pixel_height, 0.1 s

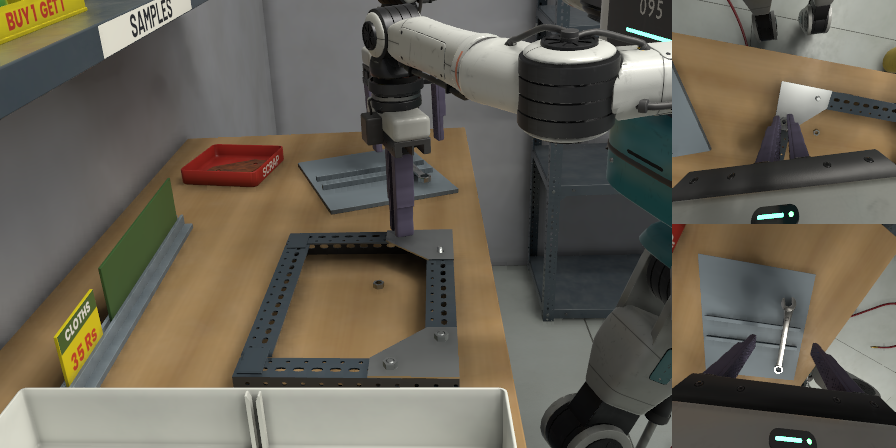R 97 410 1261, 3 100 0, 97 -3 26, 102. L 59 425 936, 0 100 0, 21 0 -98, 12. Base. Camera 478, -3 41 91, 100 7 0

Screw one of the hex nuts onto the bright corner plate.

R407137069 L401224051500555500488
